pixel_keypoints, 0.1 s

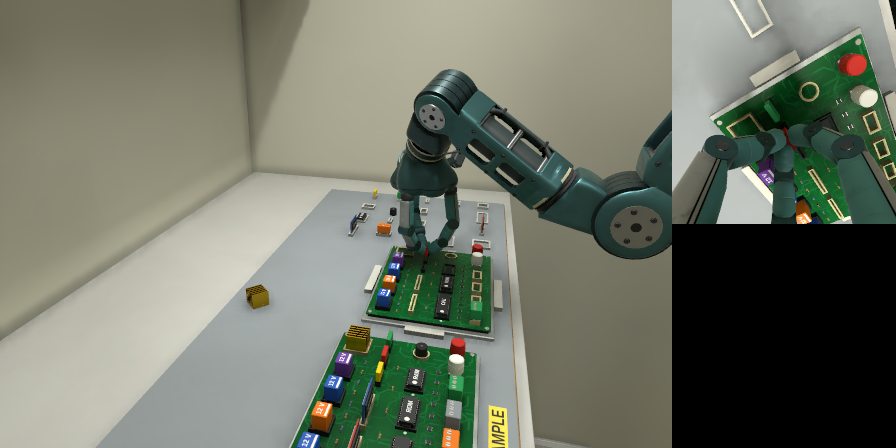R 139 33 798, 7 93 37, 25 34 -91, 1, tips 0 -7 150, 11 6 153, -6 4 150. Base. Camera 388, 0 -92 -38

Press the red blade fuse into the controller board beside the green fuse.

R586424501579522520594543481t500527480i462478463m532482468 B500500500
